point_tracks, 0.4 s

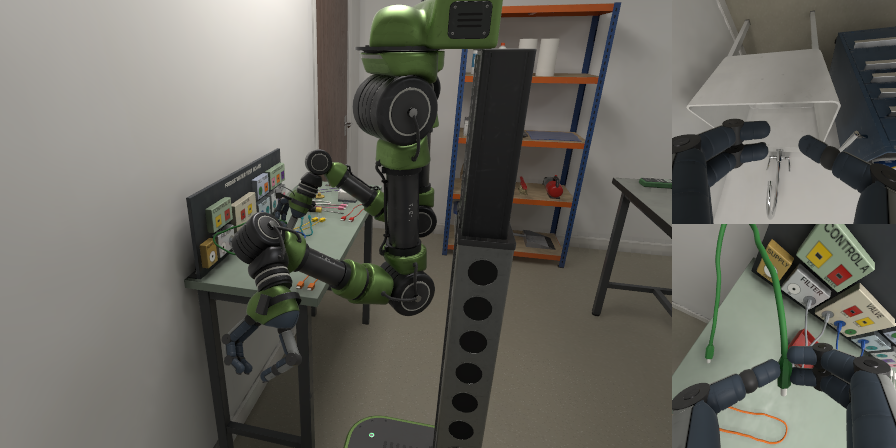R -176 -3 1348, -61 53 59, -15 -81 57, 6, tips 0 -12 127, 12 11 130, -12 11 130. L -135 249 703, -27 94 -20, 90 17 -41, 26, tips 0 22 129, 12 -21 130, -12 -21 130. Base. Camera 1544, 0 -93 -37
0: (299.8, 200.3, 1.277)
1: (278.5, 225.4, 1.341)
2: (277.8, 218.7, 1.355)
3: (0.000, -0.012, 0.127)
4: (0.012, 0.011, 0.130)
5: (-0.012, 0.011, 0.130)
10: (273.7, 304.2, 0.726)
11: (263.6, 381.5, 0.693)
12: (240.3, 372.5, 0.712)
13: (0.000, 0.022, 0.129)
14: (0.012, -0.021, 0.130)
15: (-0.012, -0.021, 0.130)
base: (0.000, 0.000, 0.000)

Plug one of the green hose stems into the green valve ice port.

0: (305.3, 198.2, 1.287)
1: (276.3, 217.2, 1.339)
2: (273.7, 211.3, 1.340)
3: (0.000, -0.001, 0.121)
4: (0.012, 0.003, 0.125)
5: (-0.012, 0.001, 0.125)
10: (273.7, 304.1, 0.727)
11: (263.6, 381.4, 0.693)
12: (240.3, 372.5, 0.712)
13: (0.000, 0.023, 0.129)
14: (0.012, -0.021, 0.131)
15: (-0.012, -0.022, 0.130)
